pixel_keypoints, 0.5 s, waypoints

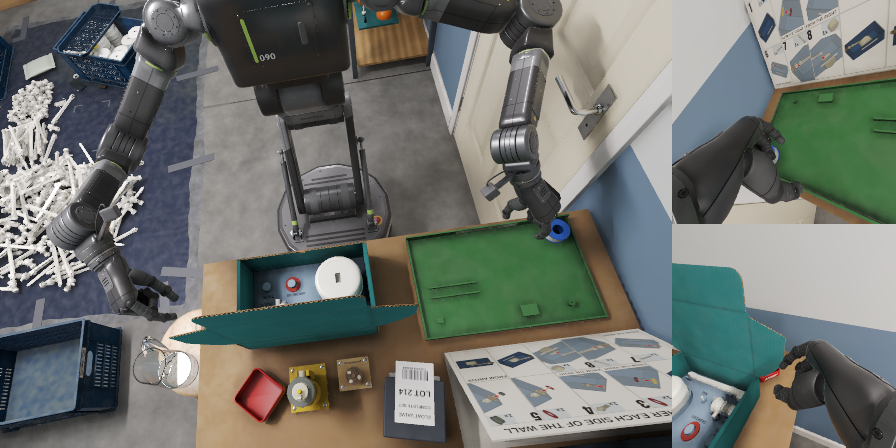R -328 154 763, 69 38 62, 10 79 -60, 5, tips 15 38 124, 21 80 126, 5 36 72, -9 33 67, -20 34 62. L 426 3 872, 8 43 90, -74 -58 34, 43, tips 15 -7 124, 15 -86 126, 6 -43 74, -10 -40 66, -22 -39 60. Base. Camera 1776, -11 -42 -90

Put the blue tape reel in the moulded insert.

R272588500t500500500i500500501m500500500r500500501l501500500 L748463532708489529738510528t500500500i500500500m500500500r500501499l501500500 B500500500
